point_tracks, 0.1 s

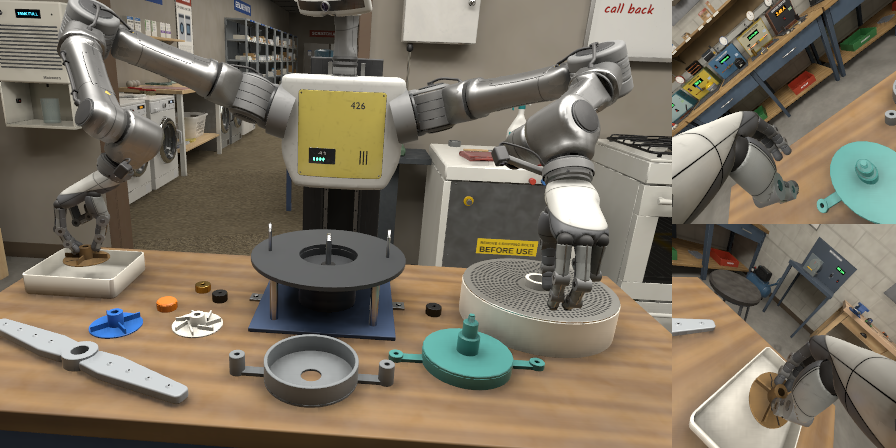R -477 39 949, -4 95 31, -99 0 -12, 17, tips 16 32 134, 26 65 135, 7 65 135, -11 47 60. L 295 89 675, -3 95 31, 6 -31 95, 38, tips 14 -23 134, 26 -78 136, 7 -78 135, -11 -43 71. Base. Camera 1245, 4 -95 -31
0: (75.8, 182.2, 0.911)
1: (93.9, 243.7, 0.951)
2: (73.5, 243.8, 0.947)
3: (0.016, 0.032, 0.134)
4: (0.026, 0.065, 0.135)
5: (0.007, 0.065, 0.135)
6: (-0.011, 0.047, 0.060)
10: (569.4, 203.5, 0.638)
11: (546.1, 280.0, 0.703)
12: (561.2, 298.8, 0.648)
13: (0.014, -0.023, 0.134)
14: (0.026, -0.078, 0.136)
15: (0.007, -0.078, 0.135)
16: (-0.011, -0.043, 0.071)
base: (0.000, 0.000, 0.000)

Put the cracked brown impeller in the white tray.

0: (76.7, 192.4, 0.916)
1: (90.5, 253.3, 0.955)
2: (78.7, 253.4, 0.953)
3: (0.014, 0.042, 0.131)
4: (0.025, 0.062, 0.134)
5: (0.006, 0.058, 0.132)
6: (-0.011, 0.046, 0.060)
10: (569.6, 203.8, 0.638)
11: (546.2, 280.2, 0.703)
12: (561.4, 299.1, 0.648)
13: (0.014, -0.024, 0.134)
